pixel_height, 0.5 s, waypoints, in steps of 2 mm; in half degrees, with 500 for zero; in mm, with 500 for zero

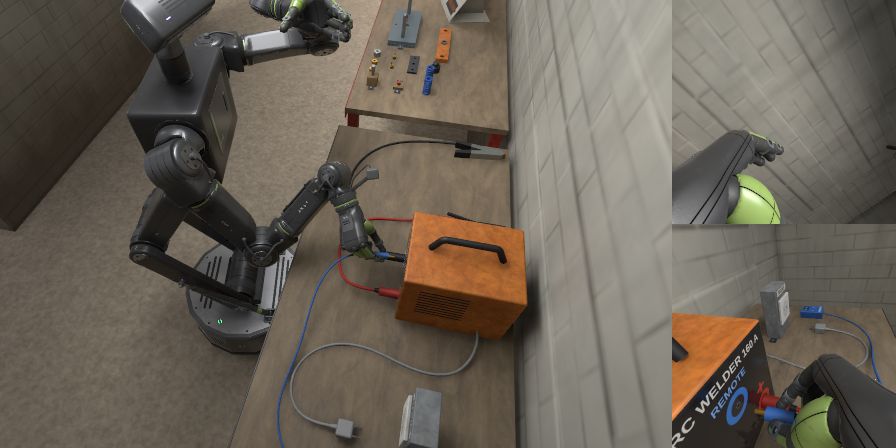R 103 863 553, 64 75 -15, -22 -1 -98, 3, tips 15 35 124, 16 60 126, 6 45 62, -10 42 56, -22 42 51. L -43 407 779, 6 -9 -99, -100 6 -7, 96, tips 15 12 123, 21 -106 124, 4 -106 125, -13 -107 122, -28 -104 102. Camera 1848, -1 80 60, 100 1 0

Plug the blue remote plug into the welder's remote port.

R389254492500511501498t501510497i501490497m500499501r500500500l500500500 L314023720
